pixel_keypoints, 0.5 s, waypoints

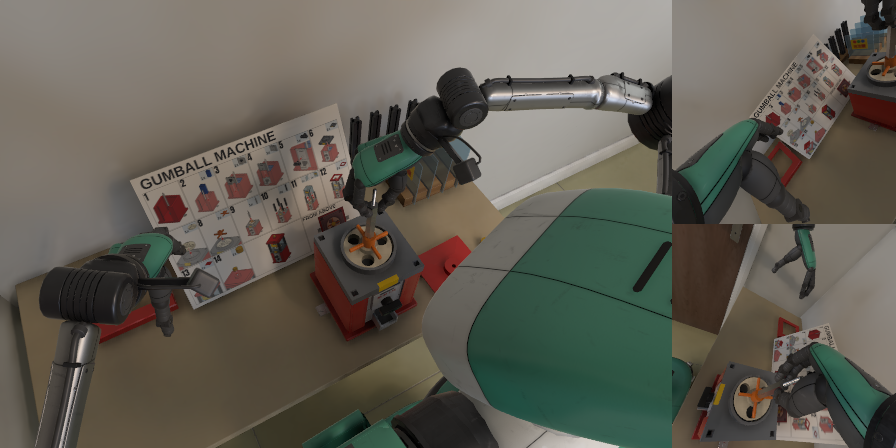R 61 -28 760, -1 56 83, -99 13 -10, 8, tips 15 36 123, 23 57 124, 6 60 124, -10 40 61, -21 40 55. L -231 88 670, -1 55 83, 9 83 -55, 96, tips 15 16 121, 21 -108 123, 4 -110 123, -13 -111 119, -28 -108 100. Base. Camera 925, 1 -56 -83

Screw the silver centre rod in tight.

R543396499541478492532466507t502515495i499493498m500490495r500502495l500501497 L310526501t500500500i500496497m500500500r500500500l500500500 B500500500
